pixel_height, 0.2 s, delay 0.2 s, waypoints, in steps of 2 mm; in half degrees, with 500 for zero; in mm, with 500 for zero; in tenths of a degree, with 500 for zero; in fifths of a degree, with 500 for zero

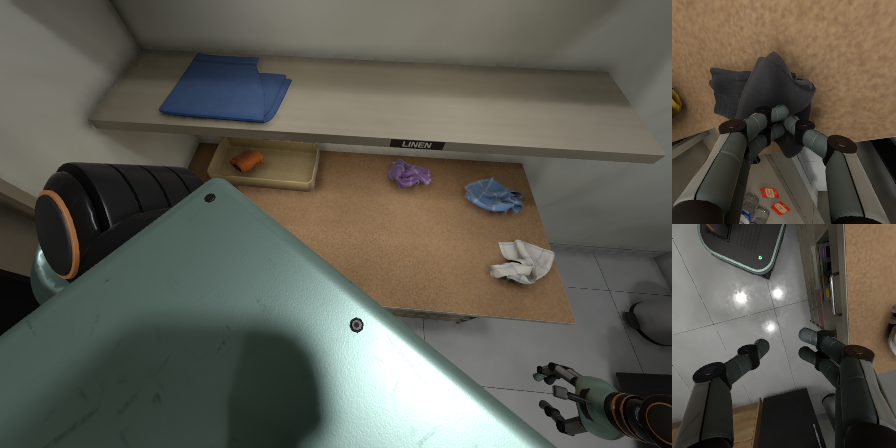R 448 646 -62, -5 99 9, 27 -7 96, 32, tips 0 -25 145, 12 24 147, -12 24 146. L -223 786 254, -26 95 14, 80 30 -52, 0, tips 0 8 144, 12 -3 146, -12 -5 147. Base. Head 40 62. Camera 1633, 0 88 47, 100 0 0

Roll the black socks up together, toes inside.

R545391494500500500501t500500500i500500500m500501500 L268270420509501511500t500478487i500517491m500520489 B500500500 E496500
